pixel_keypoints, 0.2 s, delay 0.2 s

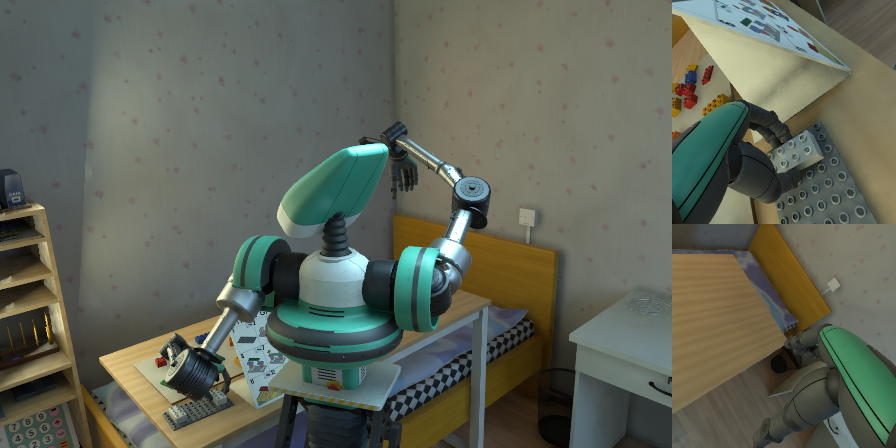R 201 -104 1727, 4 96 27, 36 -27 89, 96, tips 15 -12 123, 21 106 124, 4 106 125, -13 107 122, -28 104 102. L -369 526 1666, 7 96 26, -79 21 -58, 26, tips 14 -27 124, 24 -68 125, 7 -68 124, -10 -43 56, -22 -42 51. Base. Camera 971, -4 -96 -27

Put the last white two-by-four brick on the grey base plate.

R561395501557456501566445501 L376700500373757498388746502t500501500i500499500m500499500r500501500l501501501 B500500500
